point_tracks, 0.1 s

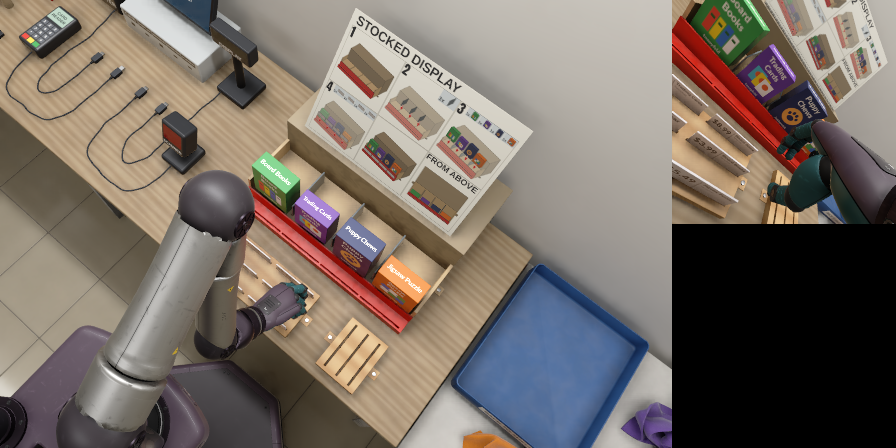R -101 183 1190, 27 35 90, 63 -77 11, 40, tips 15 20 125, 24 74 125, 6 74 125, -10 40 66, -21 39 60. Base. Camera 1322, 7 -35 -94
0: (267.7, 294.2, 1.082)
1: (280.1, 317.7, 1.186)
2: (297.5, 296.2, 1.193)
3: (0.015, 0.020, 0.125)
4: (0.024, 0.074, 0.125)
5: (0.006, 0.074, 0.125)
6: (-0.010, 0.040, 0.066)
7: (-0.021, 0.039, 0.060)
base: (0.000, 0.000, 0.000)

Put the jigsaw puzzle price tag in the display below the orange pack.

0: (253.0, 297.6, 1.110)
1: (270.5, 323.4, 1.209)
2: (287.6, 302.4, 1.214)
4: (0.024, 0.074, 0.126)
7: (-0.021, 0.039, 0.059)
